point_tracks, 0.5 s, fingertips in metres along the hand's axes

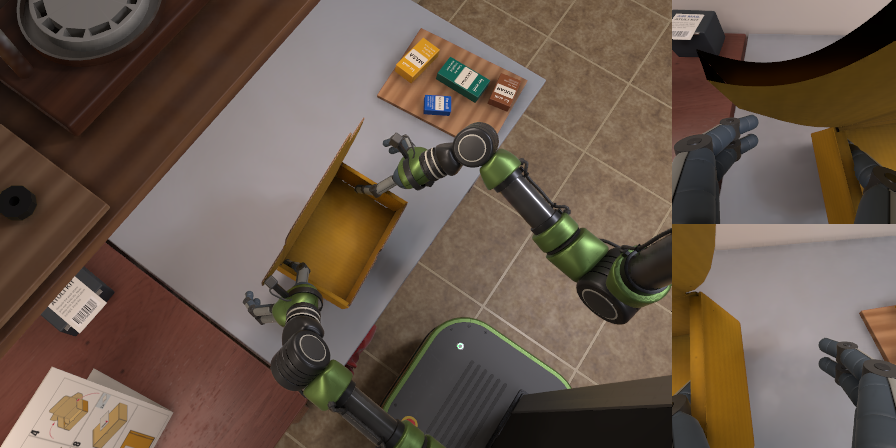R 90 -127 1231, -54 -17 82, 59 -77 23, 99, tips 0 -70 140, 12 46 147, -12 46 147. L -132 120 1135, -55 -21 81, 67 -70 27, 77, tips 0 58 143, 12 -36 146, -12 -36 146. Base. Camera 1994, 0 -31 -95
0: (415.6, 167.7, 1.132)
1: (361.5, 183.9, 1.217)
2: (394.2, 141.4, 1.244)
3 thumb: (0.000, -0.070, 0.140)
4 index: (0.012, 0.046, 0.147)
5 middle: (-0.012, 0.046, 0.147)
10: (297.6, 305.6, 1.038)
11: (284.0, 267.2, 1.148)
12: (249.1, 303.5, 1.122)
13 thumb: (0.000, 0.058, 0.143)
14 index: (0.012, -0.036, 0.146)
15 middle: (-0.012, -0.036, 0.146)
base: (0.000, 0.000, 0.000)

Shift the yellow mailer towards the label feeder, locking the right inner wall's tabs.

0: (417.5, 165.3, 1.134)
1: (365.3, 179.7, 1.219)
2: (392.5, 143.2, 1.245)
3 thumb: (0.000, -0.029, 0.146)
4 index: (0.012, 0.049, 0.147)
5 middle: (-0.012, 0.049, 0.147)
10: (294.8, 308.0, 1.036)
11: (278.8, 272.9, 1.143)
12: (251.9, 300.0, 1.126)
13 thumb: (0.000, 0.010, 0.140)
